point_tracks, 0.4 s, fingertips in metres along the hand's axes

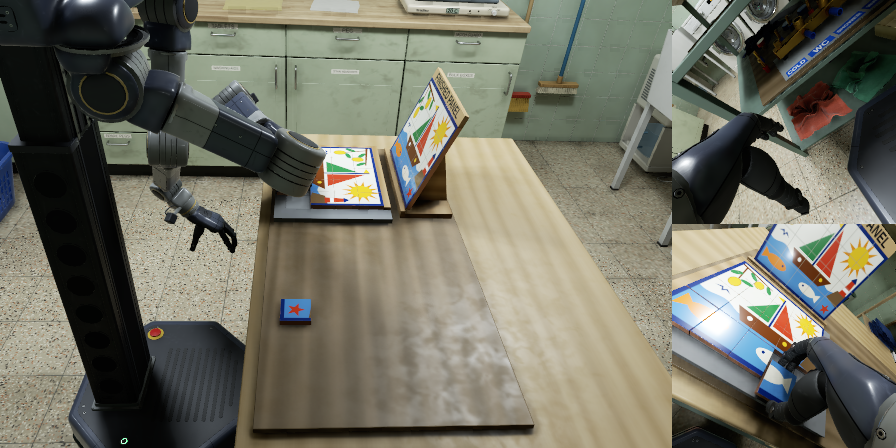R -109 -95 1274, -5 81 59, 100 0 7, 52, tips 16 13 125, 24 80 126, 7 80 126, -10 43 56, -22 42 51. L -368 72 1633, -5 81 59, -100 -1 -7, 96, tips 15 12 123, 21 -106 124, 4 -106 125, -13 -107 122, -28 -104 102. Base. Camera 1541, 5 -81 -59
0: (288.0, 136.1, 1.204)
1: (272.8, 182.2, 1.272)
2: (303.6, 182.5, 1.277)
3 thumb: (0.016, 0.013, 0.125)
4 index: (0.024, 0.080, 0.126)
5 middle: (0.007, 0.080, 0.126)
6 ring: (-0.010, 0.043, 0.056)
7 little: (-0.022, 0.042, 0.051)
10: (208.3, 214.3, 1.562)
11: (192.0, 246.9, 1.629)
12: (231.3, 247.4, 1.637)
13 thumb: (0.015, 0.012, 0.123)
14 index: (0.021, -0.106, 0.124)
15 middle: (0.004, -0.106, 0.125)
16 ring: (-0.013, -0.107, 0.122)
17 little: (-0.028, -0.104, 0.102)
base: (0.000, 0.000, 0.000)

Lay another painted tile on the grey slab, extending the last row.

0: (281.4, 133.9, 1.200)
1: (270.4, 181.8, 1.271)
2: (305.4, 178.7, 1.271)
3 thumb: (0.016, 0.008, 0.125)
4 index: (0.024, 0.086, 0.126)
5 middle: (0.007, 0.086, 0.126)
6 ring: (-0.011, 0.042, 0.057)
7 little: (-0.022, 0.041, 0.053)
10: (208.3, 214.4, 1.562)
11: (192.0, 247.0, 1.629)
12: (231.3, 247.4, 1.637)
